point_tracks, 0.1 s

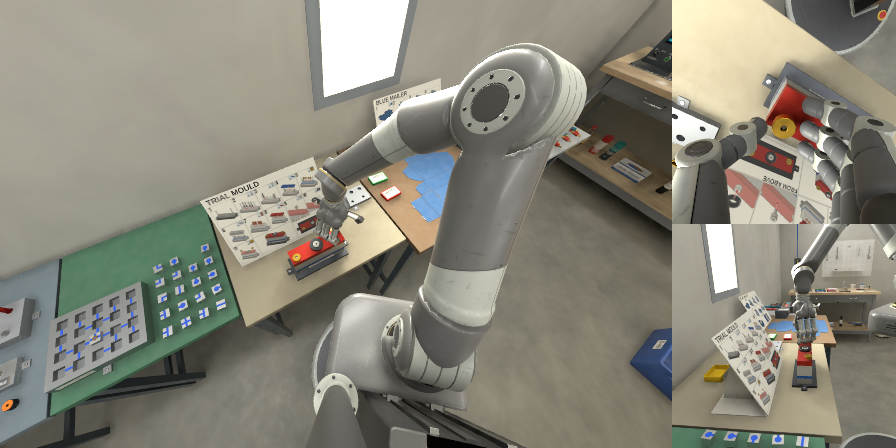R -5 19 830, 0 52 86, -55 72 -44, 39, tips 0 -32 176, 30 29 178, 0 30 178, -30 29 178. Base. Camera 859, 0 -52 -85
0: (333.5, 209.8, 0.728)
1: (337.9, 222.5, 0.843)
2: (329.2, 234.0, 0.818)
3: (0.000, -0.032, 0.176)
4: (0.030, 0.029, 0.178)
5: (0.000, 0.030, 0.178)
6: (-0.030, 0.029, 0.178)
base: (0.000, 0.000, 0.000)

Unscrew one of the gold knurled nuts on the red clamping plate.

0: (333.5, 209.6, 0.727)
1: (340.4, 224.6, 0.837)
2: (326.7, 231.4, 0.822)
4: (0.030, 0.030, 0.178)
5: (0.000, 0.029, 0.178)
